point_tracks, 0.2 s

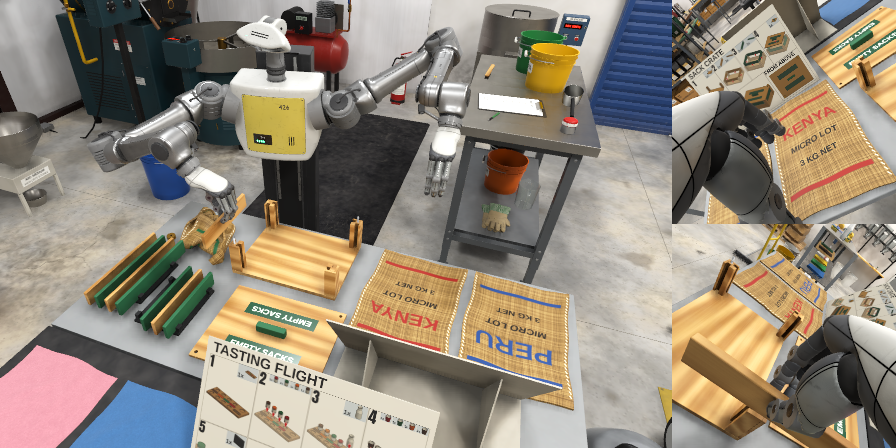R -309 -28 1234, 5 81 59, 95 15 -28, 5, tips 17 39 134, 25 60 135, 6 60 135, -11 60 131. L 273 -124 1254, -3 80 60, 27 -57 78, 104, tips 9 10 133, 25 -112 135, 6 -113 135, -11 -113 131. Base. Camera 918, 2 -80 -60
0: (214.7, 175.1, 1.164)
1: (219.8, 212.1, 1.238)
2: (227.7, 213.4, 1.231)
3: (0.017, 0.039, 0.134)
4: (0.025, 0.060, 0.135)
5: (0.006, 0.060, 0.135)
6: (-0.011, 0.060, 0.131)
10: (439.2, 140.1, 1.182)
11: (434.1, 168.5, 1.302)
12: (429.6, 190.2, 1.206)
13: (0.009, 0.010, 0.133)
14: (0.025, -0.112, 0.135)
15: (0.006, -0.113, 0.135)
16: (-0.011, -0.113, 0.131)
base: (0.000, 0.000, 0.000)

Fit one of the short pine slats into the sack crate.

0: (226.7, 169.7, 1.193)
1: (231.9, 206.1, 1.267)
2: (238.2, 207.1, 1.261)
3: (0.017, 0.058, 0.127)
4: (0.023, 0.049, 0.131)
5: (0.006, 0.056, 0.133)
6: (-0.011, 0.057, 0.130)
10: (439.2, 140.2, 1.182)
11: (434.1, 168.6, 1.302)
12: (429.6, 190.2, 1.206)
